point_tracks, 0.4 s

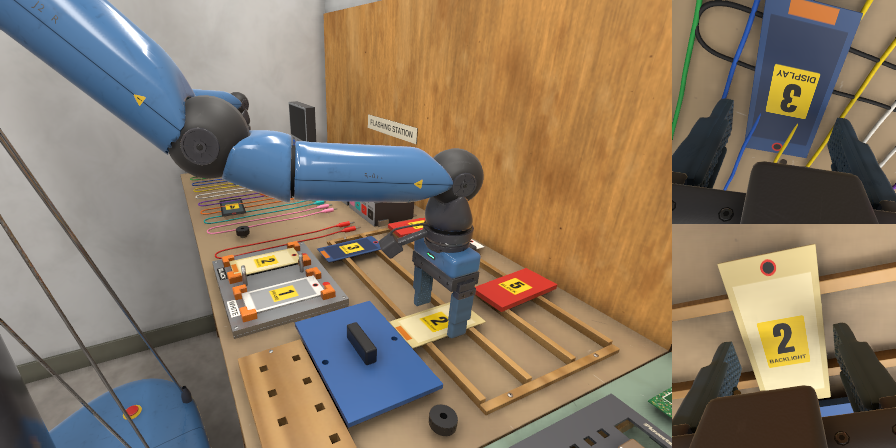R 163 139 608, 2 91 41, 40 37 -84, 76. L -319 -189 1342, 2 91 41, 61 32 -73, 78. Base. Camera 405, -2 -91 -42
0: (445.2, 243.7, 0.558)
1: (419.9, 294.7, 0.648)
2: (458.1, 329.0, 0.567)
10: (240.0, 134.7, 1.293)
11: (250.5, 172.2, 1.307)
12: (238.3, 166.2, 1.378)
base: (0.000, 0.000, 0.000)

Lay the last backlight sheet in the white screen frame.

0: (444.0, 249.4, 0.562)
1: (419.3, 299.3, 0.652)
2: (457.1, 333.9, 0.571)
